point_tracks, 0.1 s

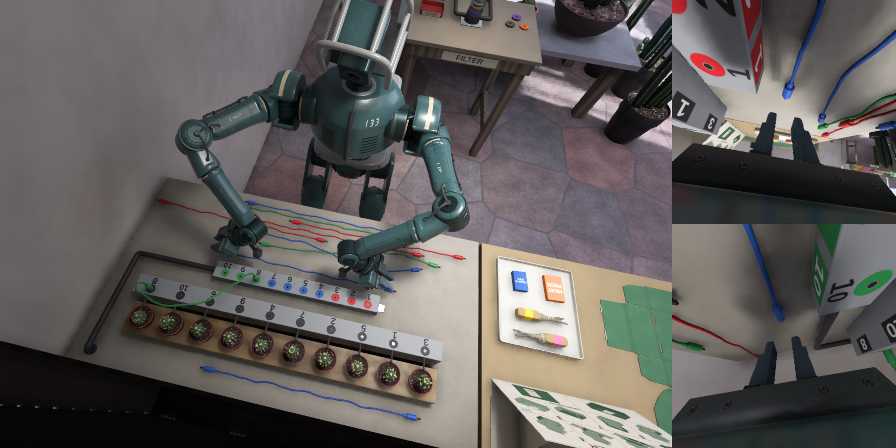R -392 61 1153, -74 19 64, -21 84 -50, 22. L 169 187 1119, 65 51 57, 23 -84 49, 22. Base. Camera 1919, 6 -49 -87
0: (236.0, 235.3, 1.076)
1: (218.0, 236.0, 1.164)
2: (213.1, 247.2, 1.143)
10: (365.6, 265.2, 1.051)
11: (389.0, 275.7, 1.130)
12: (387.0, 287.9, 1.109)
base: (0.000, 0.000, 0.000)

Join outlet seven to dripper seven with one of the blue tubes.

0: (236.6, 236.8, 1.085)
1: (218.7, 237.3, 1.172)
2: (213.8, 248.5, 1.151)
10: (366.4, 266.6, 1.056)
11: (388.8, 276.8, 1.137)
12: (386.9, 289.1, 1.116)
